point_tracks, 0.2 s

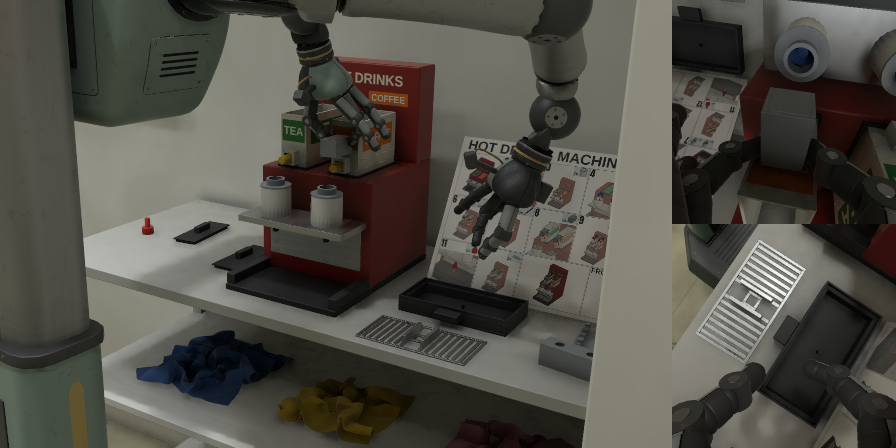R 238 31 1320, -43 85 31, -8 -37 92, 28, tips 0 -24 144, 23 102 129, 0 22 146, -23 103 129. L 7 -151 1433, 26 84 47, -85 -4 53, 25, tips 0 22 144, 23 -81 144, 0 -21 146, -23 -78 145. Base. Camera 576, 2 -95 -30
0: (518.0, 178.0, 1.284)
1: (485.2, 248.2, 1.298)
2: (477.8, 236.4, 1.343)
3: (0.000, -0.024, 0.144)
4: (0.023, 0.102, 0.129)
5: (0.000, 0.022, 0.146)
6: (-0.023, 0.103, 0.129)
10: (320.8, 74.0, 1.377)
11: (328.3, 137.6, 1.445)
12: (350.0, 137.1, 1.421)
13: (0.000, 0.022, 0.144)
14: (0.023, -0.081, 0.144)
15: (0.000, -0.021, 0.146)
16: (-0.023, -0.078, 0.145)
base: (0.000, 0.000, 0.000)

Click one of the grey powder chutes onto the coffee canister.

0: (518.2, 178.2, 1.284)
1: (485.4, 248.4, 1.298)
2: (478.0, 236.6, 1.343)
6: (-0.023, 0.102, 0.129)
10: (314.3, 77.4, 1.387)
11: (329.3, 140.9, 1.446)
12: (343.7, 139.3, 1.430)
13: (0.000, -0.013, 0.125)
15: (0.000, 0.030, 0.111)
